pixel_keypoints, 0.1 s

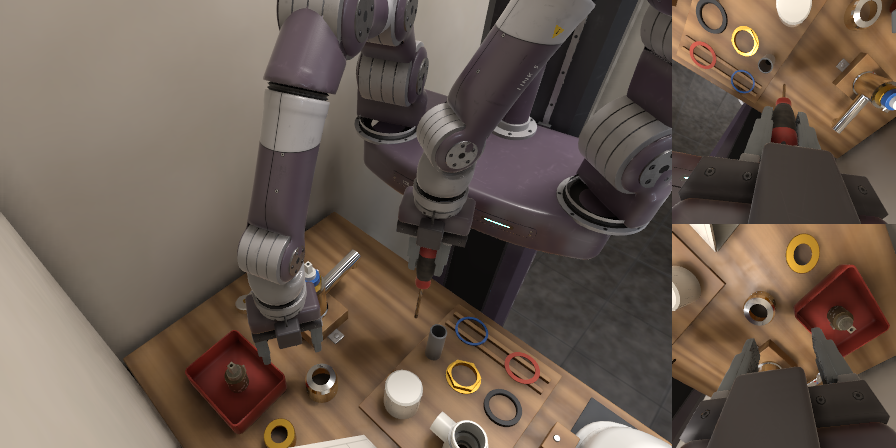R -69 188 671, 3 70 71, -97 20 -15, 68. L 139 57 667, 3 70 71, -94 -22 25, 29. Base. Camera 725, -3 -70 -71

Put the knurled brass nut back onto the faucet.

R440662485475703499423747473 L600468500582551495596557506 B500500500
